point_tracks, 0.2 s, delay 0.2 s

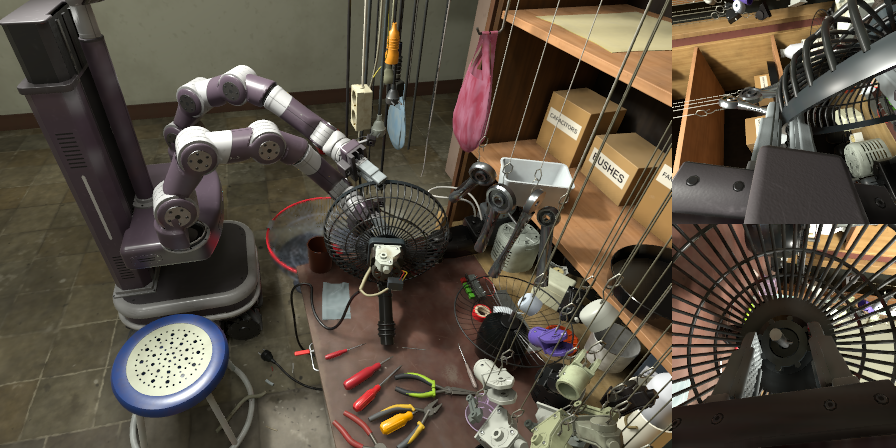R 127 50 1112, 52 69 -50, 34 -71 -62, 47. L 109 -106 1047, 63 60 -49, 14 53 83, 11. Camera 915, 0 -77 -64
0: (358.2, 211.3, 1.172)
1: (378.2, 250.7, 1.132)
2: (388.8, 233.3, 1.091)
10: (348.1, 154.9, 1.106)
11: (379.6, 184.0, 1.060)
12: (378.9, 176.4, 1.034)

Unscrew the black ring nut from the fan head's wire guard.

0: (358.5, 210.8, 1.172)
1: (377.3, 252.0, 1.137)
2: (390.2, 231.0, 1.087)
10: (347.8, 154.8, 1.105)
11: (379.3, 184.0, 1.059)
12: (378.8, 177.2, 1.036)
